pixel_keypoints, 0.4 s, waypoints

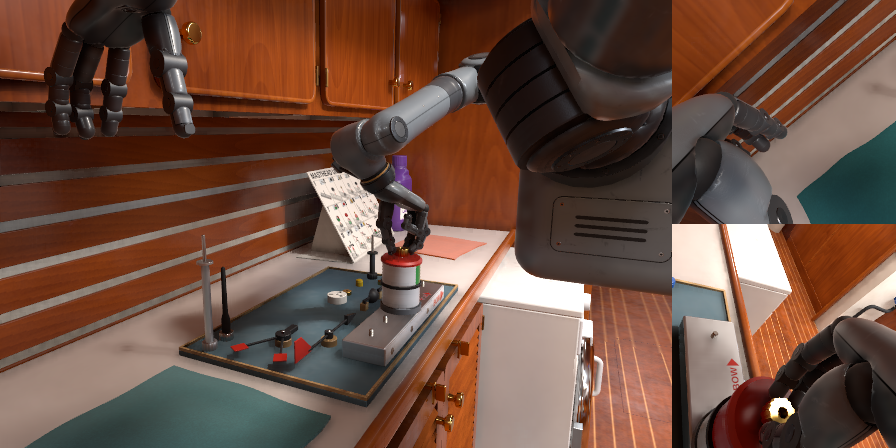R 125 42 918, 0 98 19, 92 -8 39, 19, tips 17 29 123, 25 64 124, 6 64 124, -14 43 56. L -182 -93 437, 0 98 20, 87 10 -49, 96, tips 17 13 122, 29 -106 123, 6 -107 125, -18 -107 121. Base. Camera 390, -1 -98 -20

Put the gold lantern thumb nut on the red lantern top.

R566439498558532506570531492t501512497i500494499m500494498r500500500 L291141501347347499263349499 B500500500
